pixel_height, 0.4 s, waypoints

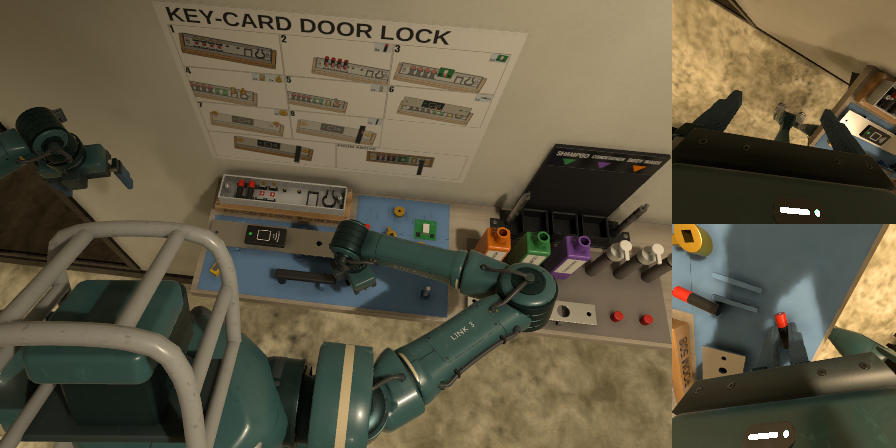R 44 1017 371, 9 100 3, 40 -1 -92, 13. L -480 874 515, -1 100 9, 99 0 14, 110. Base. Camera 1034, 0 90 44, 100 0 0

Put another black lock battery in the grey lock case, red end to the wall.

R339253070499480500494 L097185161 B500500500
